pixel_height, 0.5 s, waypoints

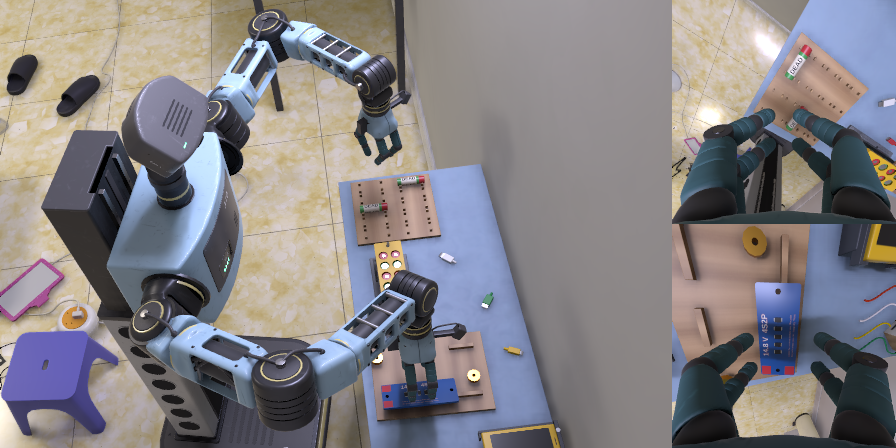R 36 1337 630, 2 96 -27, 10 -27 -96, 62, tips 19 -39 131, 19 39 131, -19 39 131, -19 -39 131. L -17 1260 1146, 0 100 -1, 62 -1 -79, 17, tips 19 17 131, 19 -17 131, -19 -17 130, -19 17 131. Base. Camera 1411, -7 80 60, 100 9 0

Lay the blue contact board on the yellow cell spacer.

R418380067500503500499t500501500i500499500m500499500r500501500 L378150151500500500499t500500500i500499500m500500500r500499500 B500500500
